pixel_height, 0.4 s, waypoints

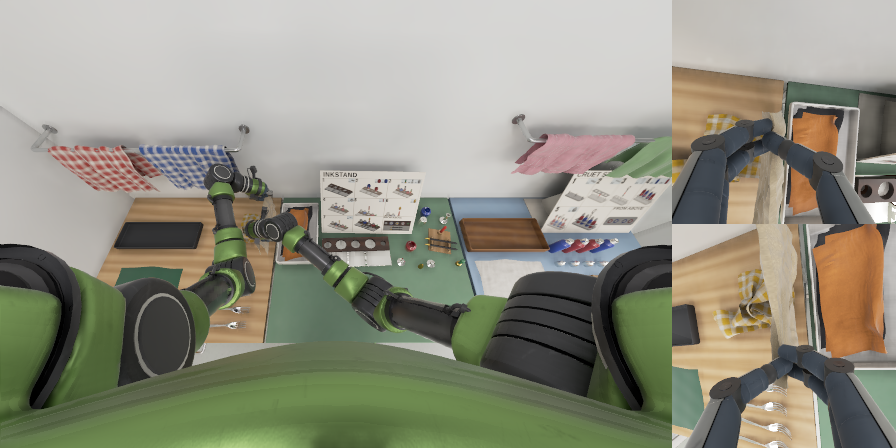R -287 787 351, -26 94 24, 96 27 -1, 0, tips 0 0 139, 12 2 144, -12 8 145. L -290 785 535, 9 94 32, 100 -10 0, 0, tips 0 -13 137, 12 -20 145, -12 -19 145. Base. Head 0 63. Camera 959, 0 89 46, 100 0 0

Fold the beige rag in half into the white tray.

R262237149501499501500t500514491i500485492m500483492 L267198150500500504500t500490493i500515494m500515495
